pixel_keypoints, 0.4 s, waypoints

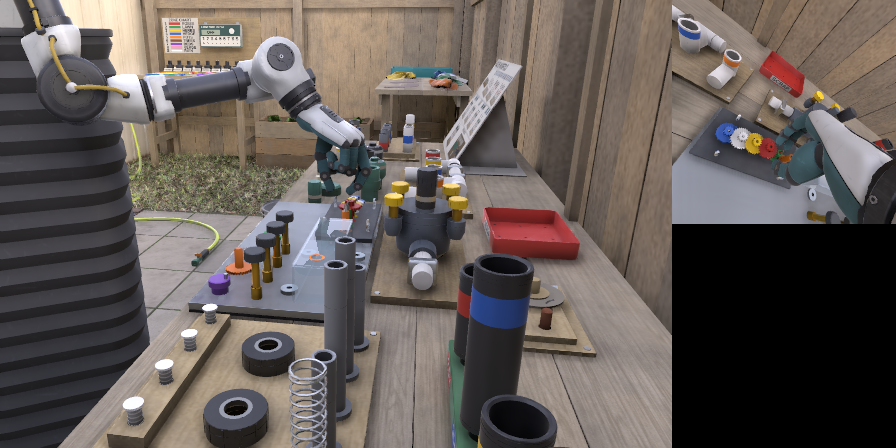R 9 -67 910, 0 94 33, 96 9 -25, 22, tips 15 28 124, 24 66 125, 7 65 125, -10 40 66, -22 39 60. Base. Camera 326, 0 -94 -33

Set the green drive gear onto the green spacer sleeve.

R440352445430462449454466445t500500500i500499500m500500500r500500500l500500500 B500500500
